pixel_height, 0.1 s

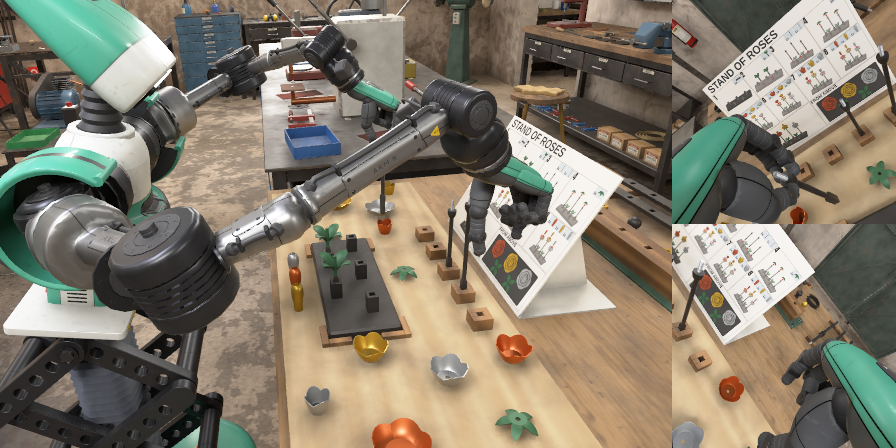R 204 332 623, 1 100 0, 84 -1 54, 35, tips 15 12 125, 15 81 125, 6 43 74, -10 40 66, -22 39 59. L 80 328 1025, 1 100 -1, -99 1 -14, 5, tips 15 -37 123, 24 -56 125, 6 -58 125, -10 -42 56, -22 -42 51. Base. Camera 598, -2 44 90, 100 4 0

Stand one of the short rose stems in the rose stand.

R499237265500500500499t500500500i500500500m500500500l500500500 L364139283500500501495t502485494i497507497m500506497r500501501l500500500 B500500500
